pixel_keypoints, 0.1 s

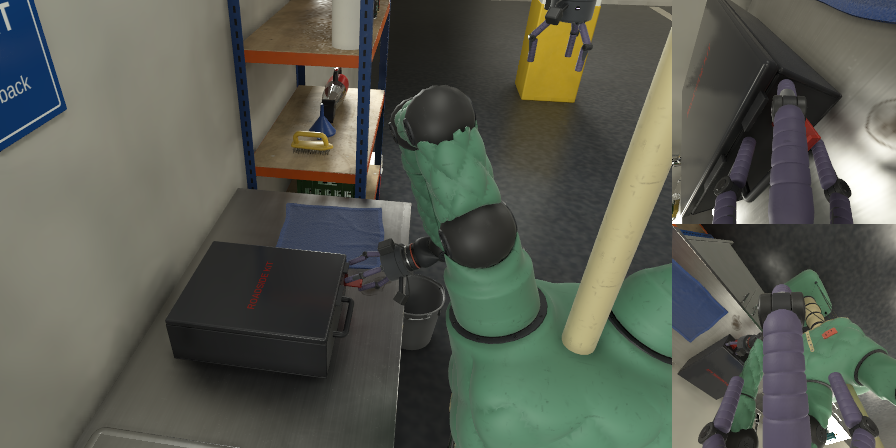R 475 -343 1090, 0 83 56, 99 9 -13, 102. L 47 133 1290, -86 34 39, 38 -10 92, 68. Camera 927, 0 -83 -56

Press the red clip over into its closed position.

R734170500690257500749261500 L561549494524566495512576494
